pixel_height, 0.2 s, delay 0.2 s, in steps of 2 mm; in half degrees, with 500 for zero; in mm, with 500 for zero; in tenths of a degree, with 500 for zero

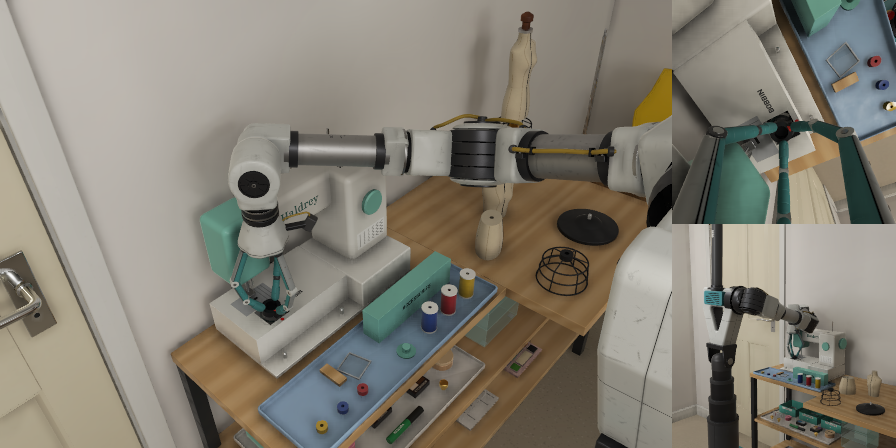R -164 752 784, -4 100 5, -23 3 -97, 25, tips 0 -19 198, 17 9 199, -16 9 199. Base. Camera 1592, -4 59 80, 100 6 0

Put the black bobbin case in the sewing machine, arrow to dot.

R272307415500501501485t500507498i487494496m513493496 B500500500
